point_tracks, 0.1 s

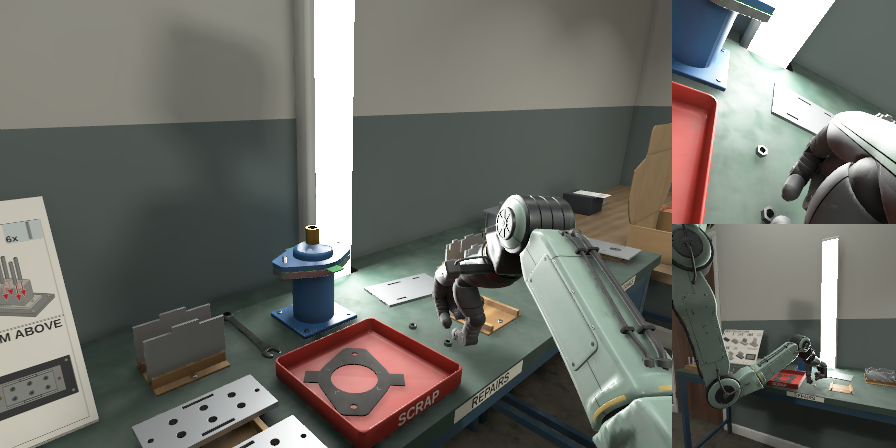R 192 179 710, -2 94 33, -21 -32 92, 8, tips 22 37 129, 24 74 130, 8 52 90, -13 48 80. Base. Camera 396, 0 -96 -28
0: (460.4, 265.5, 0.671)
1: (456.0, 337.2, 0.697)
2: (448.3, 327.8, 0.723)
3: (0.022, 0.037, 0.129)
4: (0.024, 0.074, 0.130)
5: (0.008, 0.052, 0.090)
6: (-0.013, 0.048, 0.080)
base: (0.000, 0.000, 0.000)

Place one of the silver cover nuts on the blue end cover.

0: (455.2, 273.7, 0.678)
1: (451.4, 343.9, 0.705)
2: (444.8, 335.6, 0.728)
3: (0.022, 0.039, 0.129)
4: (0.024, 0.075, 0.130)
5: (0.009, 0.052, 0.090)
6: (-0.013, 0.048, 0.079)
